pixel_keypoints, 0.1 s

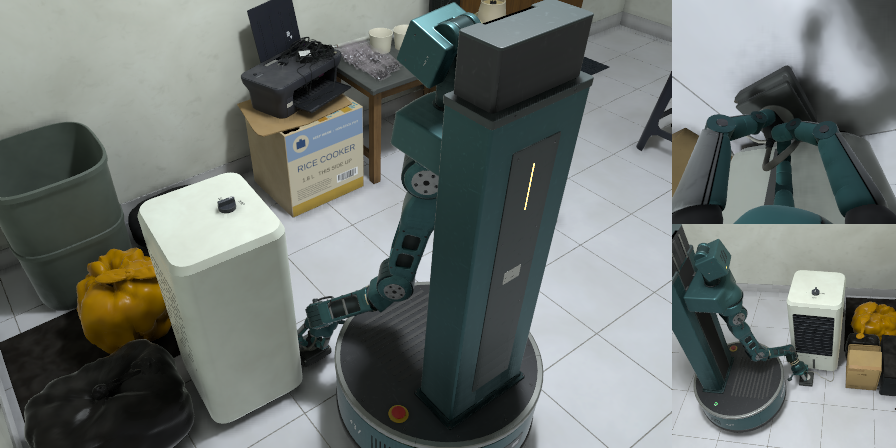R -67 363 1869, -22 68 70, -43 58 -70, 19, tips 0 -21 151, -6 -3 138, -22 13 152. Camera 1525, -4 -77 -64

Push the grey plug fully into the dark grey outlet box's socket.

R485642500478672497475678504t500504497i519511510m512493493
